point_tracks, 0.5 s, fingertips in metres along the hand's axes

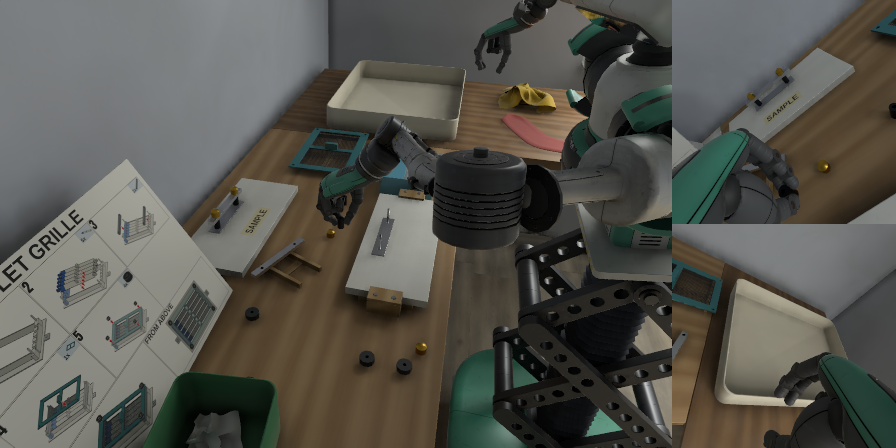R 420 -428 1337, -1 82 58, -73 -39 55, 34, tips 15 22 124, 24 72 125, 7 71 125, -10 40 66, -22 39 60. L 10 -13 991, 0 82 58, 96 17 -23, 5, tips 15 -35 124, 23 -53 125, 7 -58 126, -10 -41 61, -21 -40 55. Camera 638, 0 -82 -57
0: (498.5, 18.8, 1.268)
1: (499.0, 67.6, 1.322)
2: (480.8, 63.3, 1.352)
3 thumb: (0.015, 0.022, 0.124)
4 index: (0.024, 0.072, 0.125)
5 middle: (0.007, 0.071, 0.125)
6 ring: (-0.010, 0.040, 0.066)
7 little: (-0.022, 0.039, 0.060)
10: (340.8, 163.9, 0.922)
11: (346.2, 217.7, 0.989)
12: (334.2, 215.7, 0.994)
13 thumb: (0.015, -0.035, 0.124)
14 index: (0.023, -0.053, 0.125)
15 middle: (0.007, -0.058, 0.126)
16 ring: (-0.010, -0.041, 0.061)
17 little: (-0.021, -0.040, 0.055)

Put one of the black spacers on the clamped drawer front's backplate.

0: (498.5, 18.8, 1.268)
1: (499.0, 67.7, 1.322)
2: (480.8, 63.3, 1.352)
3 thumb: (0.015, 0.023, 0.124)
7 little: (-0.021, 0.039, 0.060)
10: (380.2, 161.3, 0.876)
11: (382.7, 218.0, 0.942)
12: (372.5, 216.5, 0.946)
13 thumb: (0.015, -0.041, 0.122)
14 index: (0.023, -0.052, 0.124)
15 middle: (0.006, -0.053, 0.124)
16 ring: (-0.010, -0.042, 0.060)
